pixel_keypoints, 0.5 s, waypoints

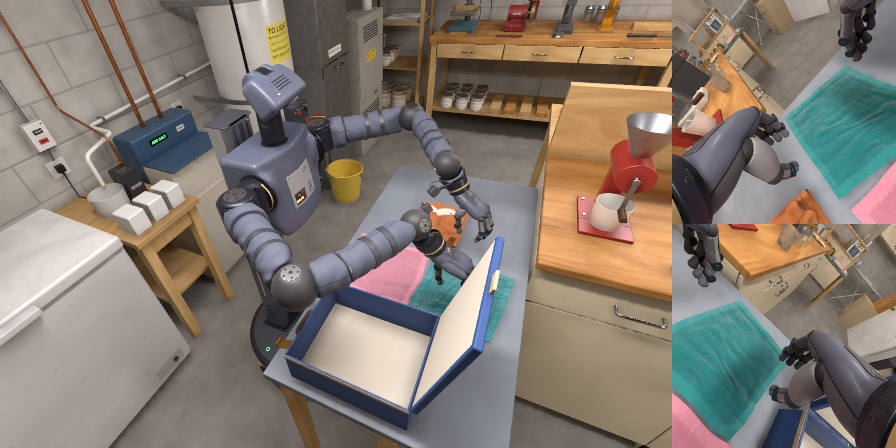R 304 153 904, 9 76 64, 96 11 -27, 42, tips 15 18 124, 21 75 126, 4 75 125, -13 75 122, -28 77 110. L 398 29 1038, 9 77 64, -74 -38 56, 41, tips 15 -19 124, 21 -75 126, 4 -75 125, -13 -76 122, -28 -78 110. Base. Camera 854, -9 -76 -64

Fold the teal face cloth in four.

R656585488637625493659637483t500502500i500499500m500498500r500499500l500500500 L677512473660551475676564476t500498500i500502500m500501500r500502500l500502500 B500500500
